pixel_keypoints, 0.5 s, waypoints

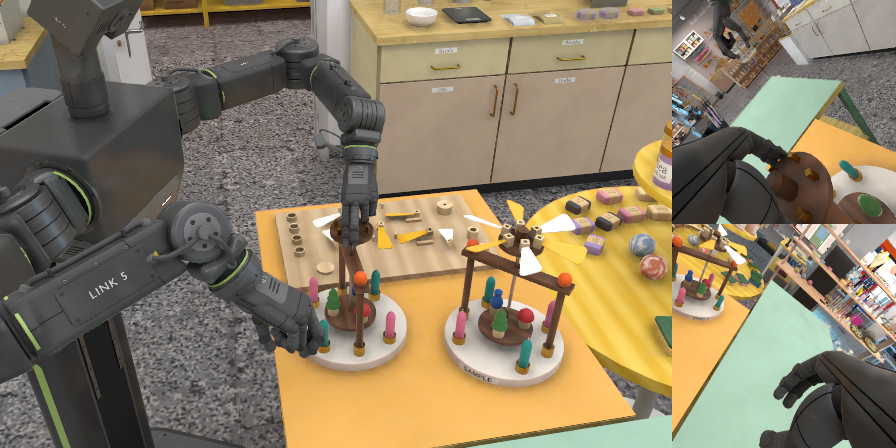R -61 152 808, 0 83 55, 100 5 -8, 30, tips 12 18 104, 20 61 105, 6 60 105, -8 34 55, -18 33 50. L 29 6 1173, 2 85 52, 8 -52 85, 73, tips 12 2 105, 20 -83 106, 5 -83 106, -8 -36 47, -18 -35 43. Base. Camera 909, -1 -83 -56

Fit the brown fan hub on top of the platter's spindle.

R446565500431677500473680500t500500500i500499500m500500500r500500499l501500499 L514404492516472496513515490t501508499i500495499m500494500r500501503l500500502 B500500500
